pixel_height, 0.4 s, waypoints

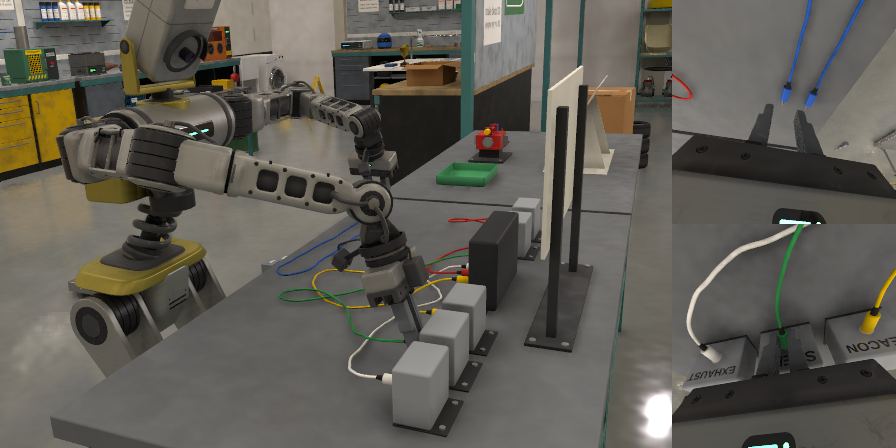R 95 442 895, 29 95 -14, 41 0 91, 12. L 90 426 1658, 16 94 30, -88 0 47, 30. Base. Camera 491, -1 29 96, 100 4 0

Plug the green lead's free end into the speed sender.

R416337049499500498488 L379195065500501500500 B500500500
